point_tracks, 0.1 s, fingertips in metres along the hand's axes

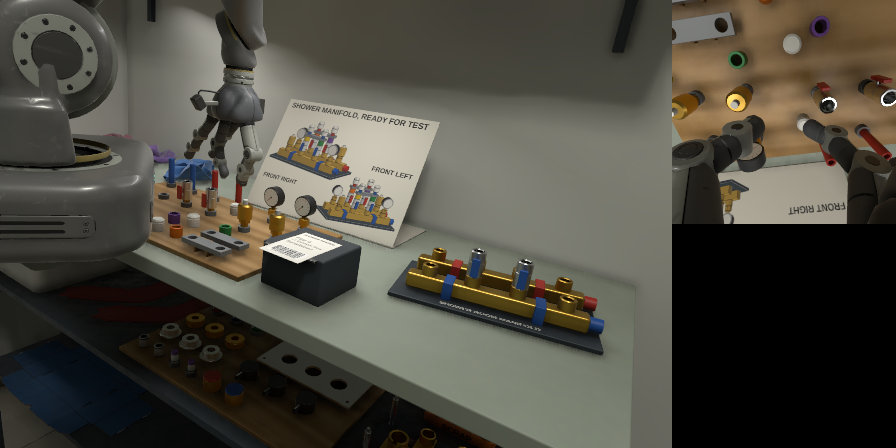R -216 -111 969, -13 94 30, -72 -30 63, 41, tips 0 -33 176, 30 124 157, 0 31 178, -30 124 157. Camera 330, 12 -95 -30
0: (235.6, 111.9, 0.933)
1: (240.5, 173.5, 0.950)
2: (223.7, 166.9, 0.988)
3 thumb: (0.000, -0.033, 0.176)
4 index: (0.030, 0.124, 0.157)
5 middle: (0.000, 0.031, 0.178)
6 ring: (-0.030, 0.124, 0.157)

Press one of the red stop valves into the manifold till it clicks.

0: (219.7, 112.5, 0.955)
1: (224.7, 172.8, 0.973)
2: (208.8, 166.3, 1.011)
